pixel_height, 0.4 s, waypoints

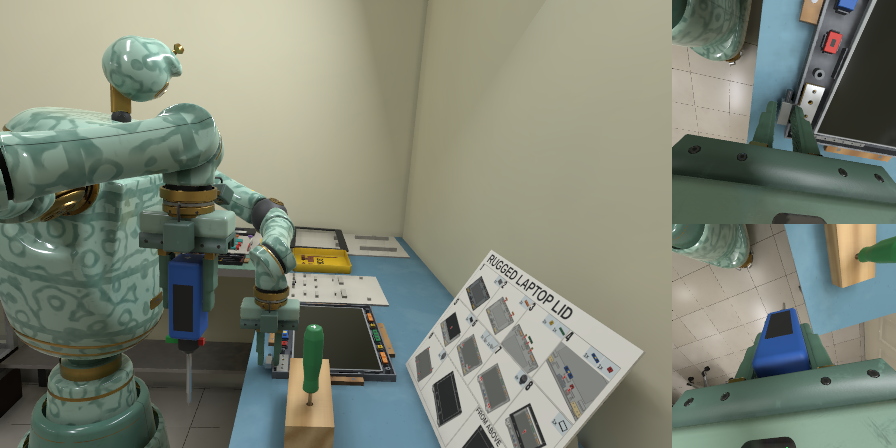R -180 241 570, 0 100 0, 100 0 -4, 42. L -102 466 832, 0 100 1, 100 0 7, 20. Base. Camera 488, 2 21 98, 100 -7 0

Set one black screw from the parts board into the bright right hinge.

R188297248500500500490 L271328072500513500500 B500500500
